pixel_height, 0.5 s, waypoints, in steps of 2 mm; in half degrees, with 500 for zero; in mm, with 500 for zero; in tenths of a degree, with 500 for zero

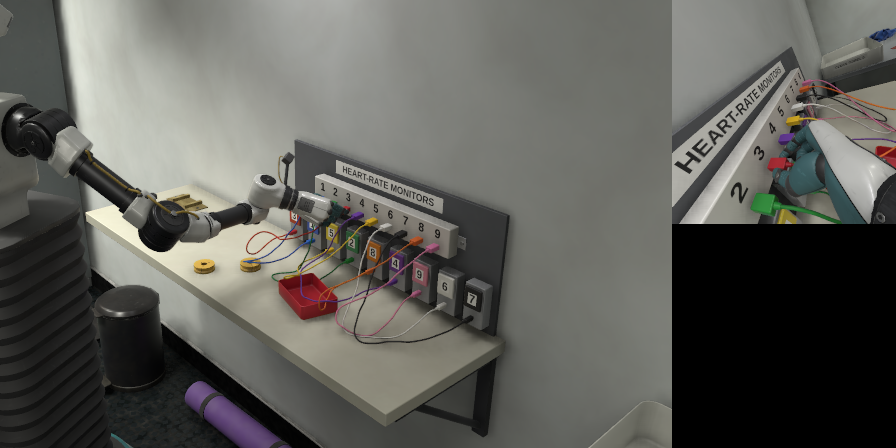R 21 770 1829, 66 44 60, 67 0 -74, 4, tips 15 35 124, 15 62 125, 6 44 63, -10 42 57, -22 41 51. Base. Camera 1829, 0 41 91, 100 -1 0

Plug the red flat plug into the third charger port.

R340207533491500510515t500488500i500508501m500498508r500498509l500498505 B500500500
